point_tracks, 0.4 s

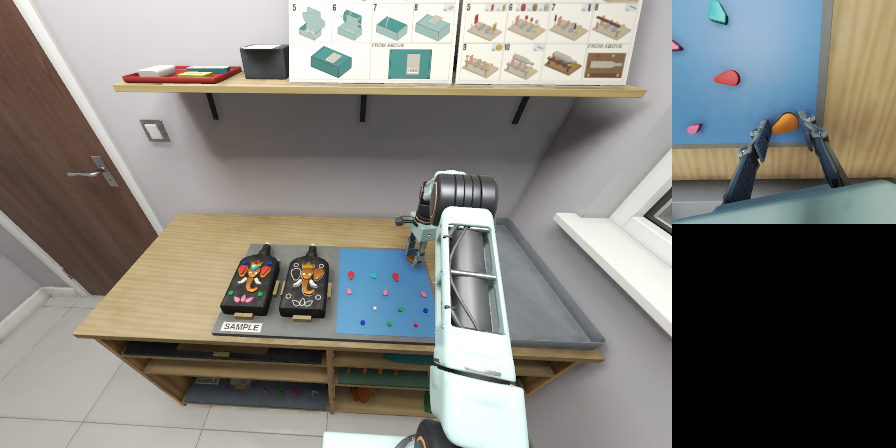R 290 123 934, -2 77 64, -20 -63 75, 47. Base. Camera 734, 0 -77 -64
0: (419.4, 231.9, 0.857)
1: (415.9, 262.4, 0.909)
2: (408.3, 249.5, 0.959)
base: (0.000, 0.000, 0.000)

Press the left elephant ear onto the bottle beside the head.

0: (418.0, 229.6, 0.849)
1: (414.1, 259.9, 0.902)
2: (407.3, 248.0, 0.949)
